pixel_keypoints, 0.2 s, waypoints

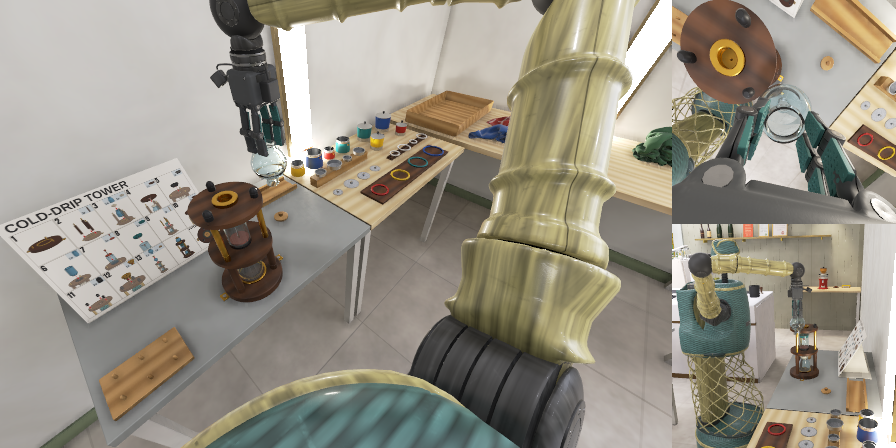R -160 -187 585, 0 73 69, 47 -61 64, 46. Camera 670, 0 -73 -68

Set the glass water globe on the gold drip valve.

R400266427406369443423355434
